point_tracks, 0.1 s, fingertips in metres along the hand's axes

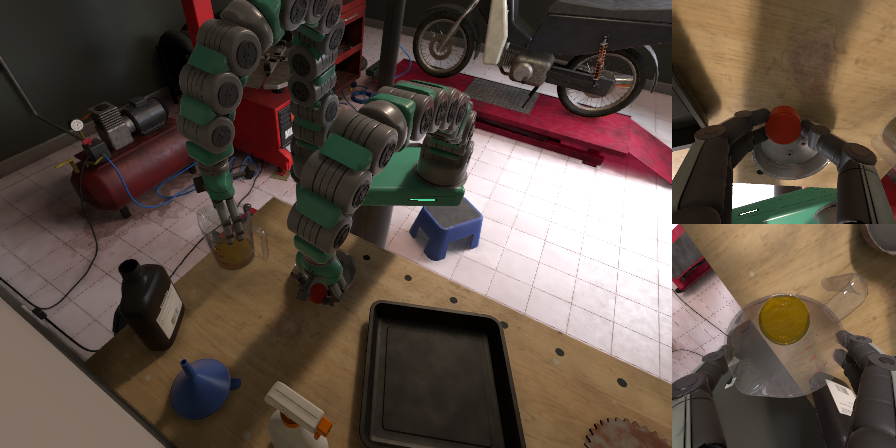R -261 -11 838, -7 71 70, 51 62 -59, 110, tips 0 -64 146, 12 63 146, -12 63 146. L -38 145 764, -5 61 79, -91 -35 21, 30, tips 0 24 145, 12 -22 146, -12 -22 146. Camera 740, 2 -69 -72
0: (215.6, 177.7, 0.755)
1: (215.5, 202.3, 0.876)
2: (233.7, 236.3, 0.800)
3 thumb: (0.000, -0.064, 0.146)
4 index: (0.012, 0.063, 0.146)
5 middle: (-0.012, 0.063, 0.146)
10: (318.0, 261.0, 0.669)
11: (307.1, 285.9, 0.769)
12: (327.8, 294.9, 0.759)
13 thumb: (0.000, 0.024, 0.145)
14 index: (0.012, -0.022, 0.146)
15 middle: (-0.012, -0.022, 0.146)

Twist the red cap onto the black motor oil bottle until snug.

0: (215.8, 178.0, 0.755)
1: (216.5, 204.0, 0.874)
2: (232.9, 234.7, 0.805)
3 thumb: (0.000, -0.065, 0.146)
4 index: (0.012, 0.064, 0.146)
5 middle: (-0.012, 0.064, 0.146)
10: (318.0, 261.1, 0.669)
11: (310.1, 287.2, 0.768)
12: (324.7, 293.6, 0.760)
13 thumb: (0.000, -0.005, 0.133)
14 index: (0.012, 0.002, 0.137)
15 middle: (-0.012, 0.003, 0.136)
